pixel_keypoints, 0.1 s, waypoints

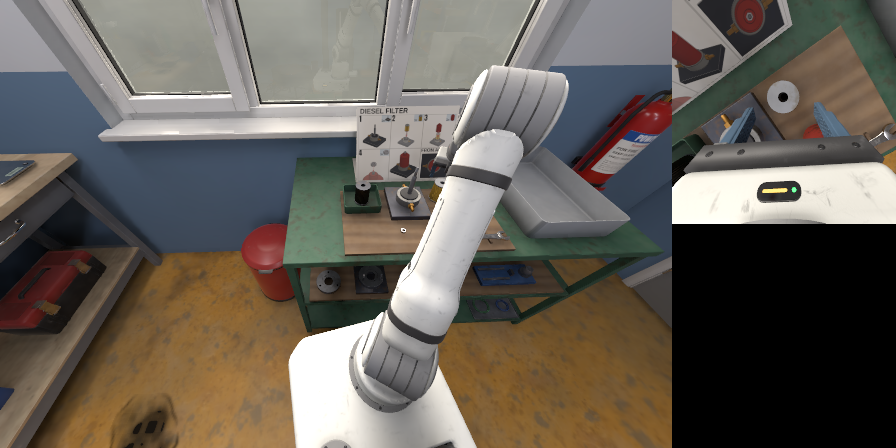R 399 -170 813, 16 38 91, 89 34 -30, 85. Camera 640, 0 -65 -76

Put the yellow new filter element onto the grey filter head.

R618398509
